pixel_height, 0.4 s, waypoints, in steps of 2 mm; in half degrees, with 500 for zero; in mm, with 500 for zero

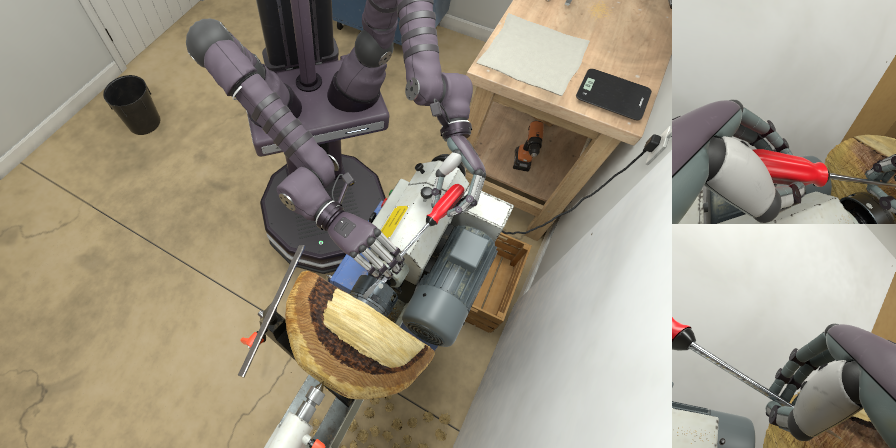R 93 835 360, 65 65 -41, 39 -73 -56, 3, tips 15 32 140, 21 51 141, 4 51 140, -12 51 136, -28 54 121. L 202 810 480, -45 57 -68, -79 10 61, 16, tips 16 -27 140, 20 -62 142, 3 -53 141, -12 -47 134, -28 -51 120. Camera 2053, -3 88 48, 100 3 0

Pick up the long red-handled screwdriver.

R388261616493507515499t500501500i500500500m500500500r500501500l500500500 L443205621500500500485t504464486i499534483m500501500r500500500
